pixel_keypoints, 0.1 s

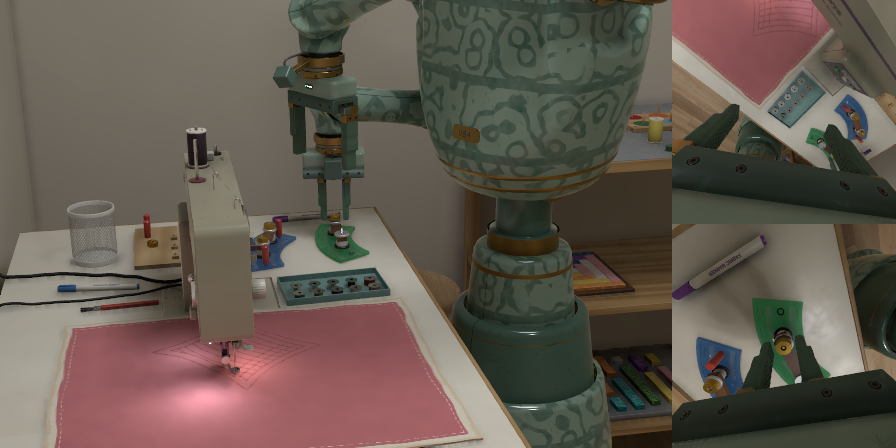R -2 -21 2033, 3 94 33, 100 -2 -3, 29. L -19 -107 1662, 2 94 33, -63 -24 74, 110. Base. Camera 696, -2 -94 -33

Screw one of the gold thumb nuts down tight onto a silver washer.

R496392501483485501512484501 L485277500 B500500500
